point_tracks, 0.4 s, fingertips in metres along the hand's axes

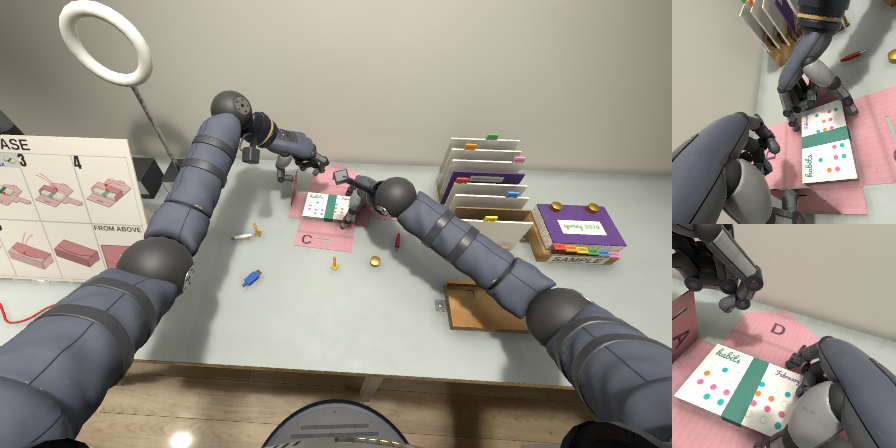R 26 -41 768, -42 49 76, 13 -80 59, 61, tips 15 -5 124, 15 98 126, 6 43 74, -10 40 66, -21 39 60. L -76 -107 737, 6 58 81, -97 23 -10, 27, tips 16 -18 106, 16 -76 107, 6 -44 74, -10 -40 66, -21 -39 59. Base. Camera 1409, 0 -59 -81
0: (370.5, 177.0, 0.676)
1: (343.8, 219.5, 0.744)
2: (347.6, 194.3, 0.792)
3 thumb: (0.015, -0.005, 0.124)
4 index: (0.015, 0.098, 0.126)
5 middle: (0.006, 0.043, 0.074)
6 ring: (-0.010, 0.040, 0.066)
7 little: (-0.021, 0.039, 0.060)
10: (294.4, 136.6, 0.639)
11: (292.9, 179.8, 0.734)
12: (312.6, 175.4, 0.739)
13 thumb: (0.016, -0.018, 0.106)
14 index: (0.016, -0.076, 0.107)
15 middle: (0.006, -0.044, 0.074)
16 ring: (-0.010, -0.040, 0.066)
17 little: (-0.021, -0.039, 0.059)
base: (0.000, 0.000, 0.000)

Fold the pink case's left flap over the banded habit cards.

0: (369.9, 178.5, 0.680)
1: (344.0, 218.2, 0.753)
2: (347.1, 197.8, 0.791)
3 thumb: (0.016, -0.002, 0.125)
4 index: (0.015, 0.098, 0.125)
6 ring: (-0.010, 0.040, 0.065)
10: (275.6, 136.5, 0.638)
11: (280.8, 181.8, 0.731)
12: (300.2, 173.0, 0.739)
13 thumb: (0.016, -0.016, 0.107)
14 index: (0.016, -0.078, 0.107)
17 little: (-0.021, -0.039, 0.060)
